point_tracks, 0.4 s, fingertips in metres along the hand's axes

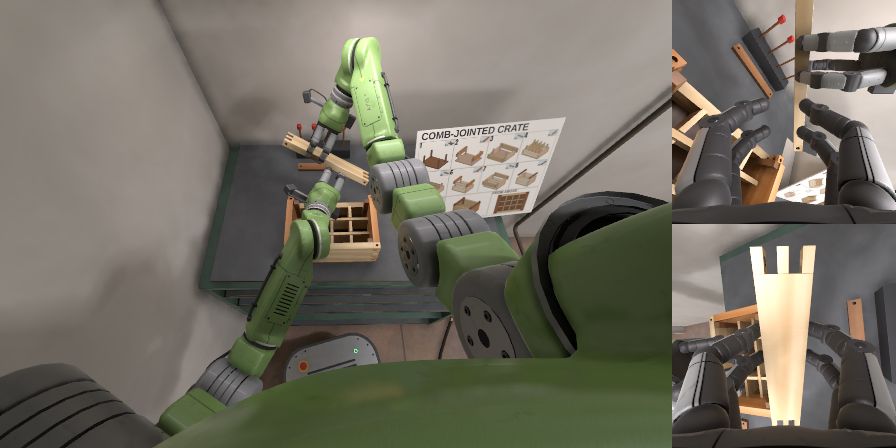R -56 -202 752, -45 64 62, 8 -67 74, 43, tips 18 -29 146, 18 31 146, -18 30 146, -18 -29 146. L -23 -113 727, 12 -58 81, 51 -66 -55, 32, tips 18 24 147, 18 -24 146, -18 -24 147, -18 24 147. Base. Head -15 62. Camera 791, 0 -47 -88
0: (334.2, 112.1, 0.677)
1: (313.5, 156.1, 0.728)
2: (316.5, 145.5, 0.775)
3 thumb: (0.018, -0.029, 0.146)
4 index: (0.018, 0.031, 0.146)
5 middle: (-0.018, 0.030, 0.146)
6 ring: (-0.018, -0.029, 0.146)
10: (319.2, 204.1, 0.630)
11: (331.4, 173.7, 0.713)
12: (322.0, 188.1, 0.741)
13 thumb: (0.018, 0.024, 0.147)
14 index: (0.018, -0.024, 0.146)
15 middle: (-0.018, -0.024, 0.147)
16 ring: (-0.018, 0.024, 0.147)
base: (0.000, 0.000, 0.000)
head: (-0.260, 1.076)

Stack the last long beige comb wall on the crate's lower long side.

0: (327.9, 120.5, 0.679)
1: (306.9, 162.5, 0.730)
2: (309.2, 154.6, 0.768)
3 thumb: (0.018, -0.004, 0.137)
4 index: (0.018, -0.006, 0.132)
5 middle: (-0.018, -0.006, 0.131)
6 ring: (-0.018, 0.006, 0.131)
10: (321.0, 206.0, 0.641)
11: (329.9, 172.9, 0.718)
12: (321.1, 187.3, 0.748)
13 thumb: (0.018, 0.023, 0.147)
base: (0.000, 0.000, -0.001)
head: (-0.262, 1.075)
